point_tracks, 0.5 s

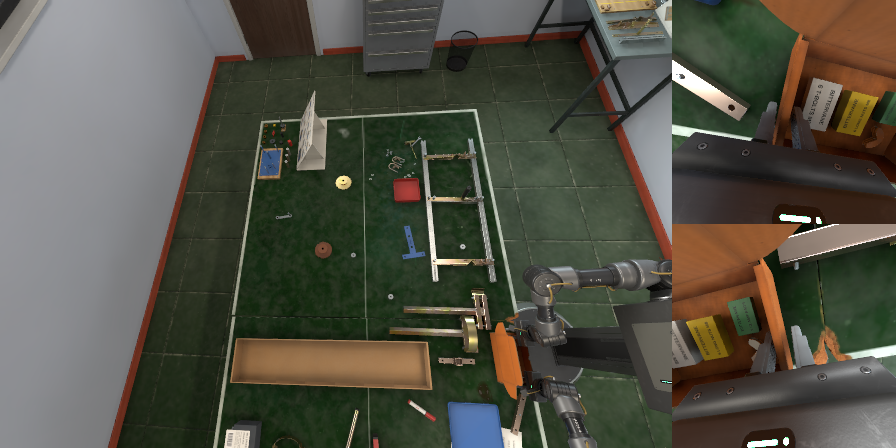R 849 533 1368, -10 36 93, 2 -93 36, 22. L 844 730 1290, -10 37 93, 2 -93 37, 21. Base. Camera 1584, -10 -37 -93
0: (526.9, 332.2, 1.257)
1: (509.7, 336.8, 1.361)
2: (507.9, 327.5, 1.376)
10: (538.4, 386.0, 1.179)
11: (517.3, 376.4, 1.298)
12: (519.2, 386.6, 1.282)
base: (0.000, 0.000, 0.000)

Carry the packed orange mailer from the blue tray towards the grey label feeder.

0: (526.6, 332.1, 1.262)
1: (508.8, 334.3, 1.369)
2: (508.0, 329.8, 1.377)
10: (538.0, 385.8, 1.185)
11: (517.2, 378.5, 1.300)
12: (518.1, 383.5, 1.292)
